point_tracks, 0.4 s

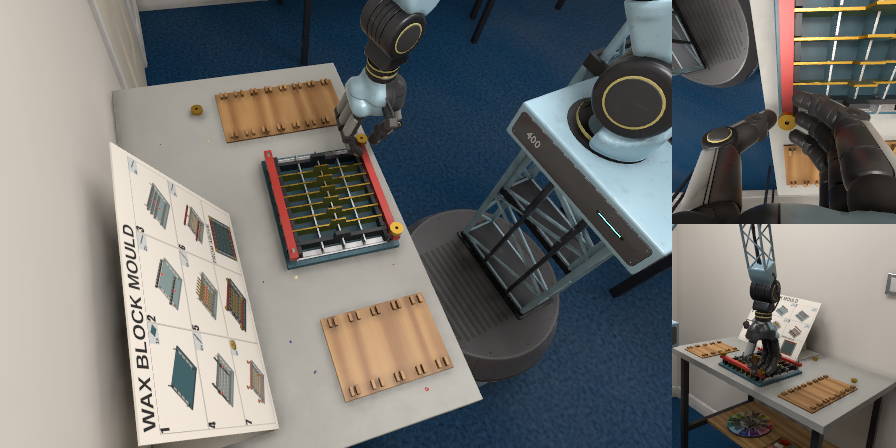R 63 -189 982, -11 51 85, -97 12 -20, 23, tips 0 -22 176, 30 19 178, 0 25 179, -30 19 178. Camera 1610, 11 -50 -86
0: (374.2, 94.5, 0.879)
1: (373.6, 135.1, 0.986)
2: (354.3, 136.8, 0.978)
3: (0.000, -0.022, 0.176)
4: (0.030, 0.019, 0.178)
5: (0.000, 0.025, 0.179)
6: (-0.030, 0.019, 0.178)

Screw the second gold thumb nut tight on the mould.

0: (374.6, 93.8, 0.881)
1: (370.1, 138.7, 0.980)
2: (359.3, 131.7, 0.987)
5: (0.000, 0.015, 0.177)
